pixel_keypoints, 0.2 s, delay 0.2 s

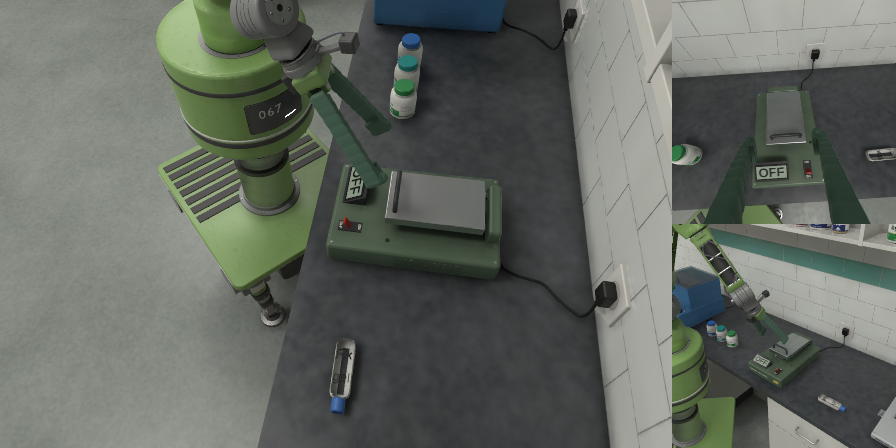R 75 -132 938, 56 54 63, -11 80 -59, 111. Camera 926, -4 -56 -83

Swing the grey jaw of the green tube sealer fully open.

R514350540556374526549449536
